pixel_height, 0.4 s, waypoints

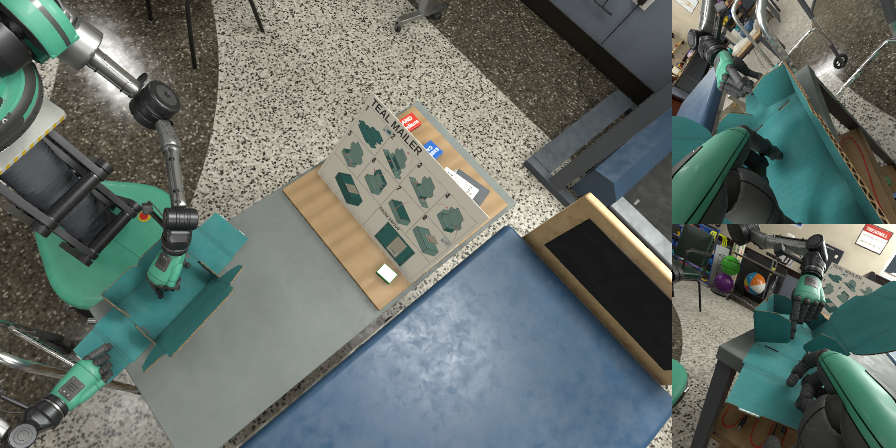R -441 1140 83, 3 91 41, 65 -33 68, 39, tips 15 10 115, 15 84 116, 6 44 74, -10 40 66, -22 39 59. L -292 1125 279, 12 99 -9, 57 1 82, 60, tips 14 6 125, 13 -94 127, 7 -45 63, -10 -43 56, -22 -42 51. Base. Camera 1141, 11 92 37, 99 -12 0

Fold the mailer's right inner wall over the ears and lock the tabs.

R104351005502500498501t500500499i500500500m500500500r500500500l500500500 L173280003502500500485t502490502i502502500m500500500r500500500l500500500 B500500500
